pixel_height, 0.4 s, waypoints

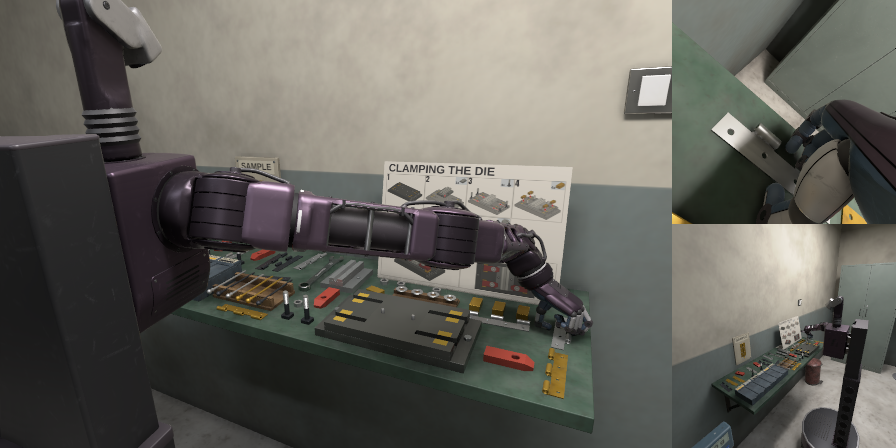R 416 470 730, -1 100 -1, 86 0 -50, 19, tips 13 17 90, 14 62 92, 6 36 62, -8 33 55, -18 33 50. Base. Camera 469, -1 29 96, 100 5 0

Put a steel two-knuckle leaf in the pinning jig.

R559333000500500500493t501505500i500494500m500500500r500500499l500500500 B500500500
